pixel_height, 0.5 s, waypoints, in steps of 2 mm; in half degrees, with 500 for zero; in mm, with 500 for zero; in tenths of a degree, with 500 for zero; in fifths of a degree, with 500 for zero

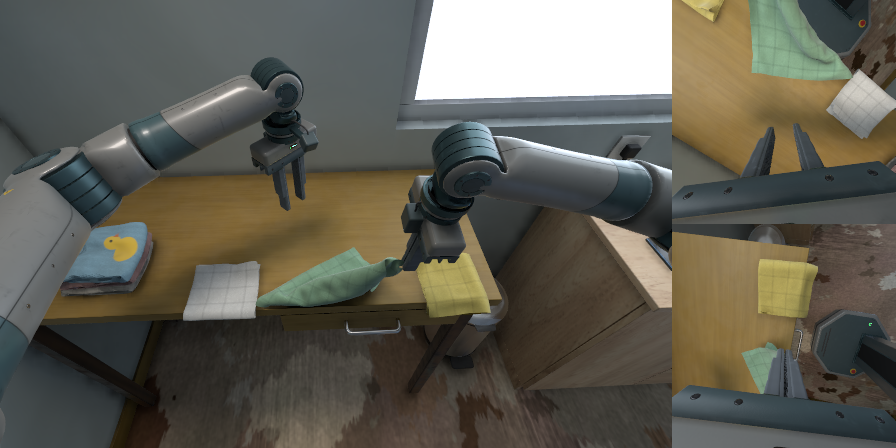R 136 503 343, -7 99 11, 5 12 -99, 2. L -97 517 525, 0 100 -1, -68 0 -73, 34. Base. Head -3 49. Camera 1487, 0 75 66, 100 0 0

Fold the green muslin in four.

R409263492500500500502 L293197485500502500500 B500500500
